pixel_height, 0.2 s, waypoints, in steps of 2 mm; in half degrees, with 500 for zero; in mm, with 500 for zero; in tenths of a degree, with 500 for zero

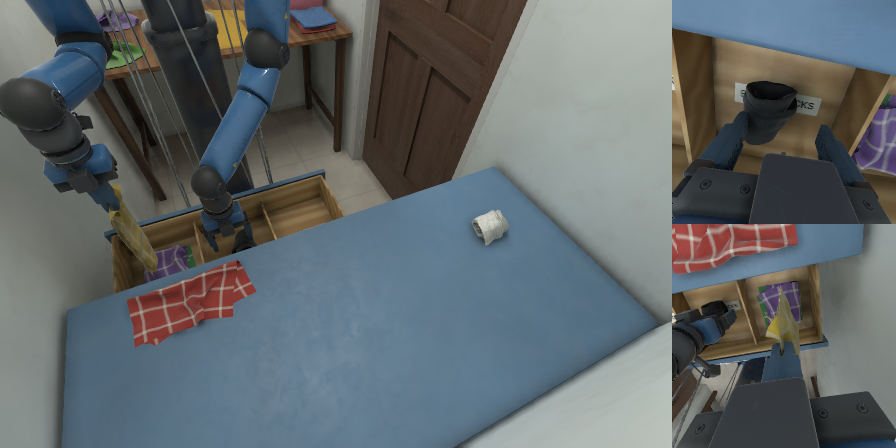R -444 515 438, 0 100 0, -91 0 -41, 3. L -266 751 512, 0 100 0, -91 1 -41, 84. Base. Camera 1444, 2 79 61, 100 -2 0

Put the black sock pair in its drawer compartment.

R110202464500500500497 L230236354500501501500 B500500500
